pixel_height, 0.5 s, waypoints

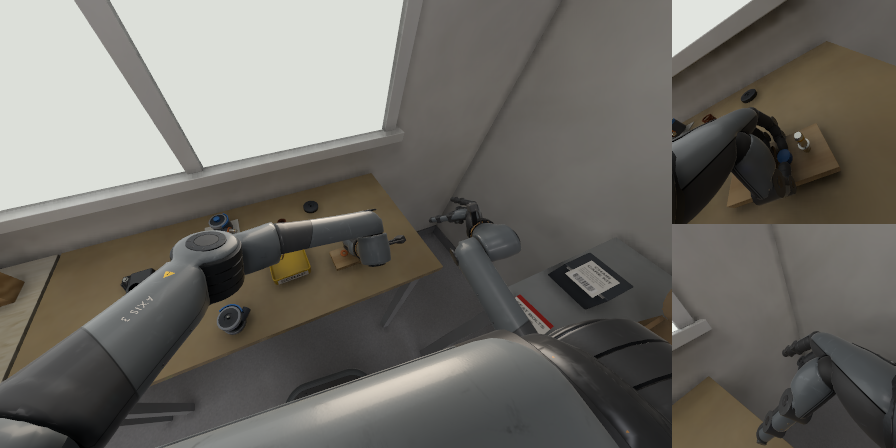R 347 531 479, -50 61 62, 78 0 63, 71, tips 17 -13 122, 29 105 124, 6 44 75, -13 40 67. L 79 649 402, 13 99 7, 50 0 -86, 7, tips 17 -28 107, 25 -60 108, 6 -44 74, -13 -40 66. Base. Camera 664, 0 78 63, 100 0 0

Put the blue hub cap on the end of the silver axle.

R444210133t500501500i500499500m500500499r500500500 L358248029500502500493t501493499i500506498m500500495r500500494 B500500500
